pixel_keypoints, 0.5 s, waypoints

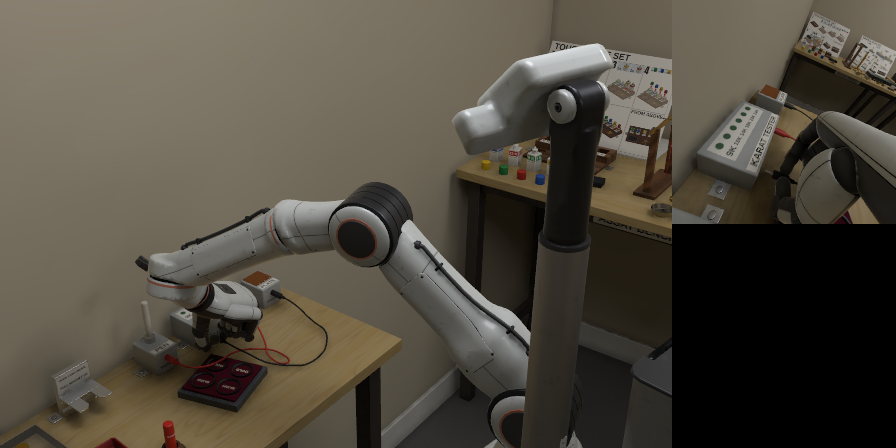R -230 237 1697, -12 79 60, 71 -35 61, 0, tips 24 52 154, 26 78 157, 9 64 88, -14 62 78, -32 60 71. Camera 1006, -3 -89 -46

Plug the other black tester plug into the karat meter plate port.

R385605504377677502387668504t502513495i502488493m500500501r499500501l500500501
